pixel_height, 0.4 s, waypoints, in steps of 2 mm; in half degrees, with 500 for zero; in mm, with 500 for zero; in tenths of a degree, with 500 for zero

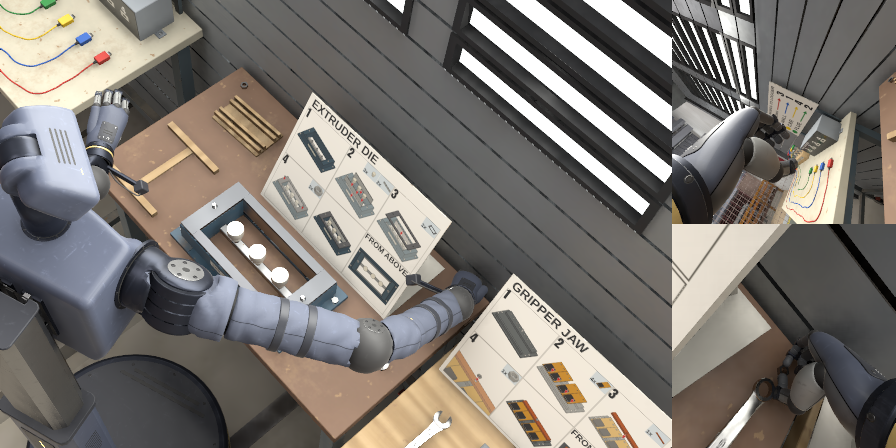R 370 1830 848, 0 100 0, 48 0 88, 4, tips 18 32 106, 18 60 108, 6 43 65, -10 40 58, -21 40 52. L -392 1625 1185, -24 58 78, -41 67 -62, 33, tips 15 -23 124, 21 -71 125, 4 -71 125, -12 -71 122, -28 -73 110. Base. Camera 2677, 5 87 49, 100 -6 0

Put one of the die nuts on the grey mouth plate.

R453298434500500500496t501504498i501493498m500502498r500502498l500501498 L113111526500500500501t500501500r500500500l500500500 B500500500
